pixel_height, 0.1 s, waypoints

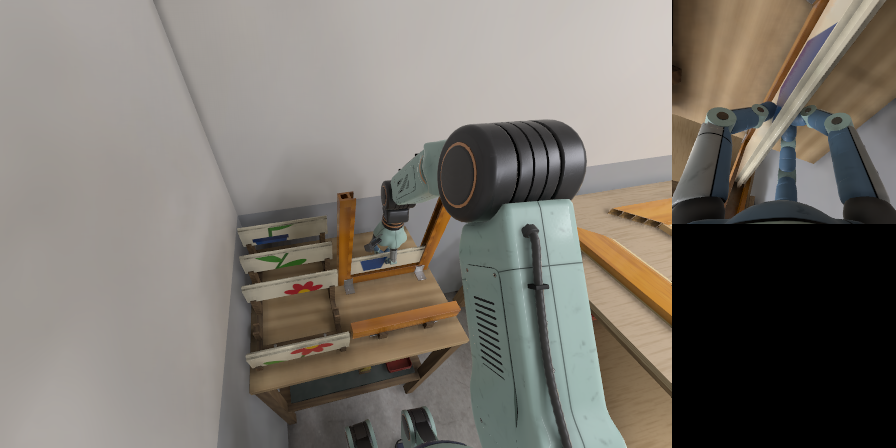R 157 641 480, 1 100 0, -19 0 98, 9, tips 0 -17 144, 5 9 141, -4 9 141. Base. Head -12 46. Camera 739, 0 72 70, 100 0 0

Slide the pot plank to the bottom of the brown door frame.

R384257089500500502525t500534476i470477467m529477468 B500500500 E499500
